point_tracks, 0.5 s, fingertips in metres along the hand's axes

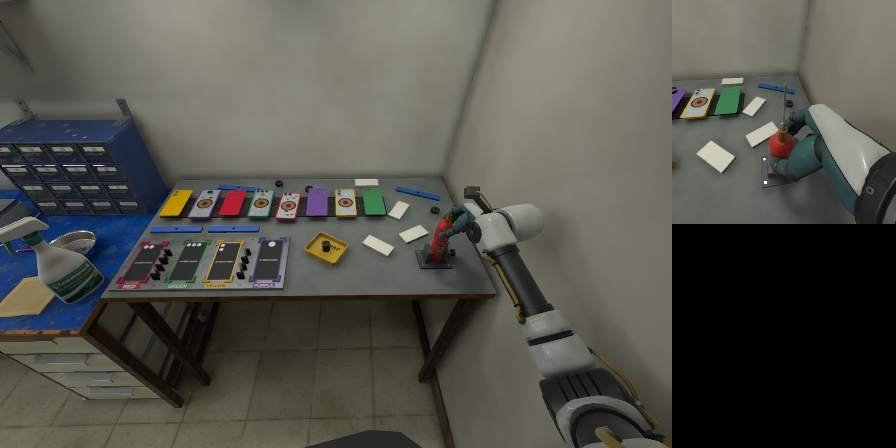R 296 13 787, -50 45 74, 43 -62 66, 34, tips 16 22 124, 24 71 125, 6 72 125, -10 40 61, -21 40 55. Base. Head -13 42. Camera 682, 0 -73 -69
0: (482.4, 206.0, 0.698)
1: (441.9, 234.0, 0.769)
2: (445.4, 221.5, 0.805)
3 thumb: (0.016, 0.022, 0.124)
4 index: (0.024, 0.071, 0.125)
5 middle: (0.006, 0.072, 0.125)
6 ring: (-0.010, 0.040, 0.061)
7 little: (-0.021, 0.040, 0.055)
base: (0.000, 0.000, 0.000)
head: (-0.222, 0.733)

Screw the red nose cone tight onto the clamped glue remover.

0: (477.1, 213.1, 0.678)
1: (439.1, 230.3, 0.779)
2: (448.9, 224.8, 0.795)
3 thumb: (0.016, 0.046, 0.117)
4 index: (0.023, 0.062, 0.123)
5 middle: (0.006, 0.062, 0.122)
6 ring: (-0.009, 0.041, 0.057)
7 little: (-0.021, 0.041, 0.052)
